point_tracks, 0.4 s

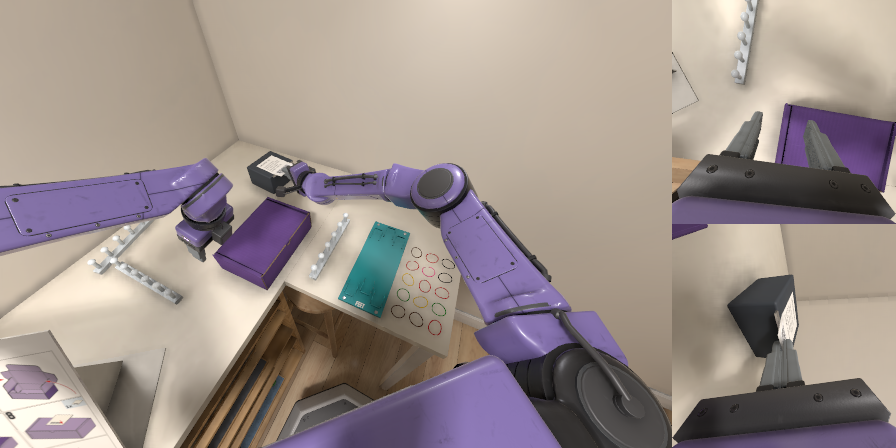R -161 -176 813, -59 -40 71, -26 -74 -62, 2. L -280 44 546, -34 48 81, 43 -69 59, 59. Base. Head -18 50. Camera 593, 0 -64 -77
0: (304.6, 179.8, 0.728)
1: (287.9, 172.9, 0.820)
2: (285.4, 167.1, 0.806)
10: (204.8, 215.9, 0.449)
11: (222.2, 230.5, 0.569)
12: (196.4, 256.3, 0.523)
base: (0.000, 0.000, 0.000)
head: (-0.314, 0.874)

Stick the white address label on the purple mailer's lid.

0: (304.5, 179.1, 0.726)
1: (287.9, 172.3, 0.817)
2: (285.5, 166.9, 0.805)
10: (204.8, 215.9, 0.449)
11: (222.2, 230.5, 0.569)
12: (196.4, 256.4, 0.523)
head: (-0.315, 0.875)
